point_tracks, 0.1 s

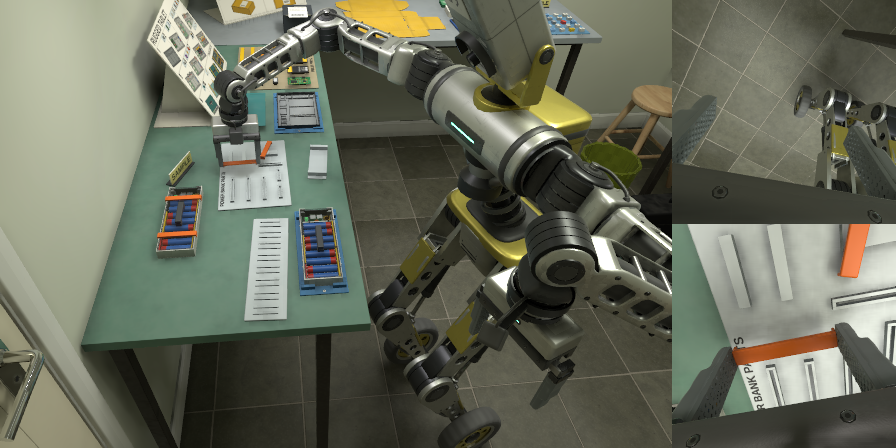R -252 -167 1286, -4 73 69, 98 -10 16, 85. L 224 178 644, -2 73 68, -46 -61 65, 110. Base. Camera 1623, 2 -73 -68
0: (233.7, 118.9, 1.204)
1: (218.1, 160.5, 1.278)
2: (258.7, 157.4, 1.294)
10: (533.2, 302.0, 0.562)
11: (474.4, 322.4, 0.686)
12: (542.4, 401.3, 0.602)
base: (0.000, 0.000, 0.000)

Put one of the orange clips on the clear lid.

0: (236.8, 115.1, 1.169)
1: (222.7, 157.4, 1.246)
2: (260.3, 154.7, 1.260)
10: (533.3, 302.1, 0.562)
11: (474.4, 322.5, 0.686)
12: (542.5, 401.4, 0.602)
